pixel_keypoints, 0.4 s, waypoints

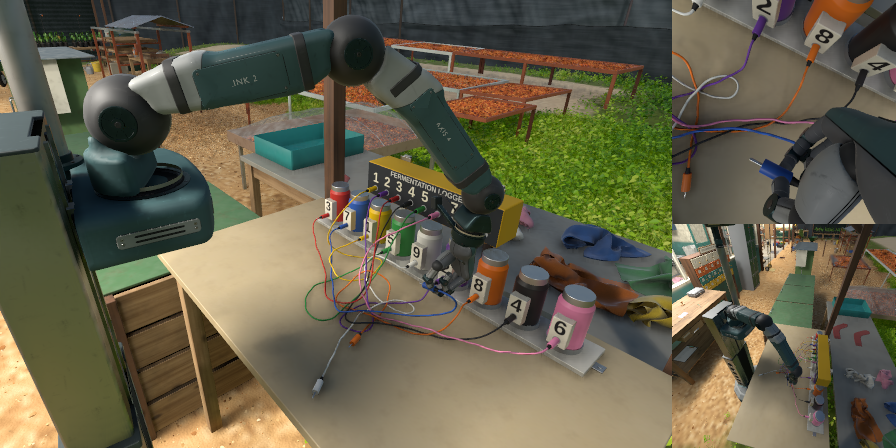R 198 145 862, -69 71 11, 63 53 56, 0, tips 17 35 106, 19 56 108, 5 40 64. Base. Camera 1540, 0 -89 -46

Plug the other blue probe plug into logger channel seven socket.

R634511483588559535595568525t503519488i504480486m500500499
